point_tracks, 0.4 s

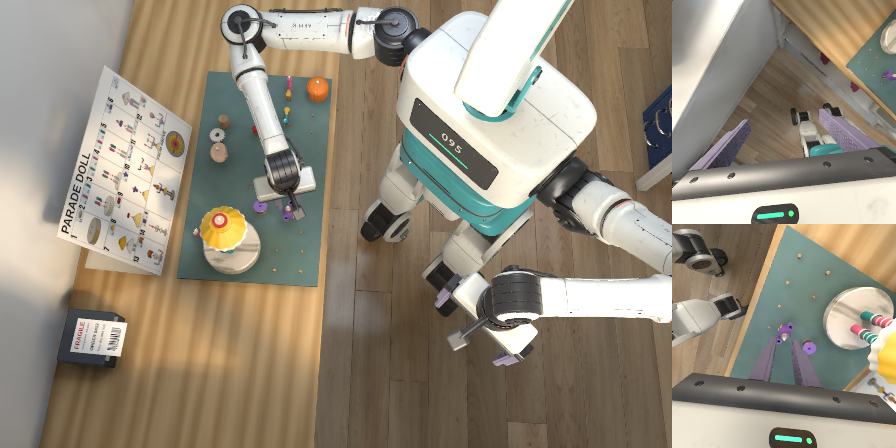R -118 -53 1430, -4 23 97, -97 23 -10, 28. L 237 185 1036, -2 33 94, -69 -69 23, 128. Base. Camera 1436, 2 -33 -94
0: (284.3, 186.6, 1.314)
1: (295.8, 198.8, 1.433)
2: (276.5, 203.2, 1.428)
10: (487.9, 315.2, 0.923)
11: (439.2, 297.7, 1.053)
12: (501.5, 359.3, 1.019)
base: (0.000, 0.000, 0.000)

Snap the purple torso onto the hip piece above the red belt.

0: (284.4, 188.0, 1.321)
1: (296.0, 200.1, 1.440)
2: (276.7, 204.5, 1.435)
10: (487.9, 315.3, 0.923)
11: (439.2, 297.8, 1.053)
12: (501.5, 359.4, 1.019)
